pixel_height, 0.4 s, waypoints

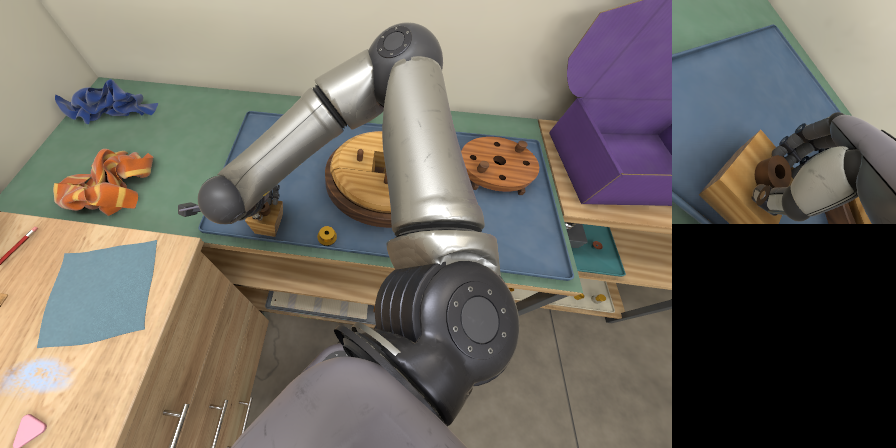R -157 533 337, 0 100 0, 17 0 98, 27, tips 13 19 104, 18 59 105, 4 58 105, -10 58 102. Base. Head -45 61. Camera 607, 0 87 49, 100 0 0

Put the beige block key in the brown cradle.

R261207074500500500482t500502500i500495500m499498500r500493500 E500500
